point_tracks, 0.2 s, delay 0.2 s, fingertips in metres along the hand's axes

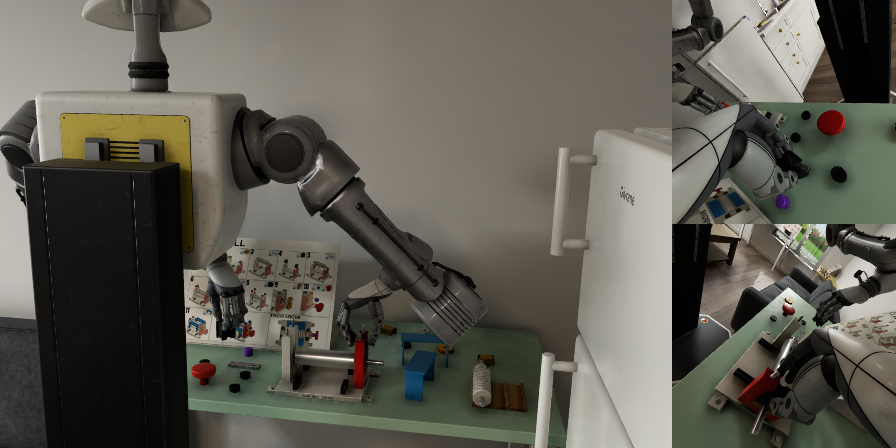R 58 266 1546, -1 98 21, -99 -4 15, 29, tips 15 27 134, 25 73 135, 6 72 135, -11 72 132. L -278 245 1668, -1 97 22, -64 -18 74, 22, tips 15 -31 134, 25 -69 135, 7 -69 135, -11 -69 132. Base. Camera 707, 1 -98 -21
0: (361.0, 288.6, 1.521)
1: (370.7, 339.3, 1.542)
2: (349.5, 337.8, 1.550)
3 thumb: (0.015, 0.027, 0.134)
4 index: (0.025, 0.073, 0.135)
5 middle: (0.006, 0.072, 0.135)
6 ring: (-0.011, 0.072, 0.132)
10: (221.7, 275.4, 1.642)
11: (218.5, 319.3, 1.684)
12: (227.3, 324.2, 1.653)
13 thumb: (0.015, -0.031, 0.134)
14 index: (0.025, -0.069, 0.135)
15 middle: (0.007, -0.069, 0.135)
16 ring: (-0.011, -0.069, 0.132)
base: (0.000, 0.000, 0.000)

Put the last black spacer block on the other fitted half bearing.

0: (377.4, 268.5, 1.507)
1: (392.3, 320.2, 1.527)
2: (360.2, 318.2, 1.538)
3 thumb: (0.013, 0.016, 0.134)
4 index: (0.025, 0.085, 0.135)
5 middle: (0.006, 0.085, 0.135)
6 ring: (-0.011, 0.086, 0.132)
10: (238.6, 263.5, 1.572)
11: (235.3, 311.0, 1.606)
12: (243.7, 313.4, 1.590)
13 thumb: (0.016, -0.050, 0.128)
14 index: (0.024, -0.058, 0.132)
15 middle: (0.006, -0.065, 0.133)
16 ring: (-0.011, -0.066, 0.131)
